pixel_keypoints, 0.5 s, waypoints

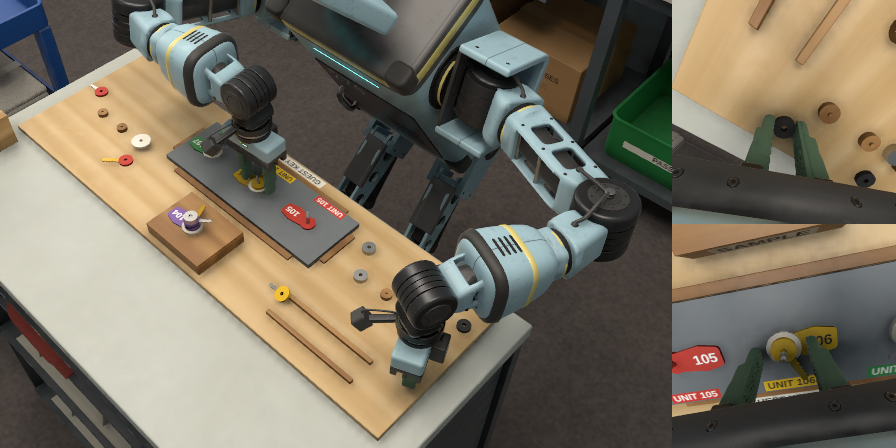R -143 -82 1454, 0 65 76, -76 -49 42, 48. L 118 229 1214, 0 64 77, 36 -71 60, 22. Base. Camera 1097, 0 -65 -76

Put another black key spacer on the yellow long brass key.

R393326491414409494384391489 L553588514552643510546666515
